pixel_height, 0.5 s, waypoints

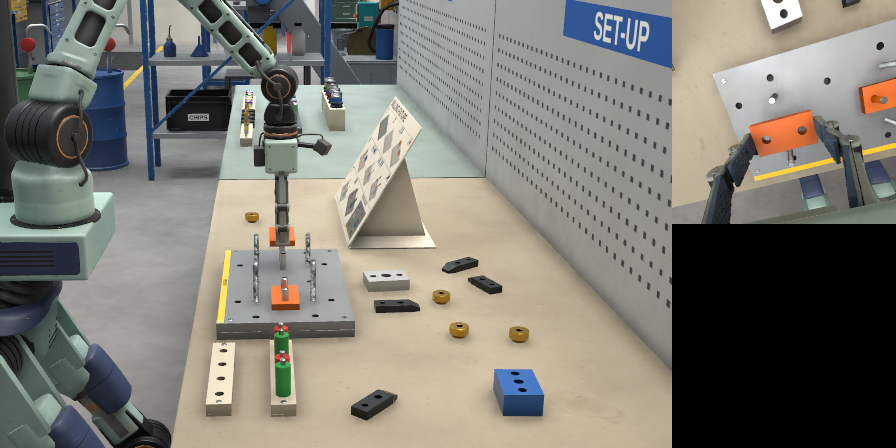R -98 527 1690, 1 100 0, 7 0 -100, 87. Base. Camera 630, 0 29 96, 100 -1 0

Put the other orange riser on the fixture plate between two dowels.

R281233093500500500489 B500500500
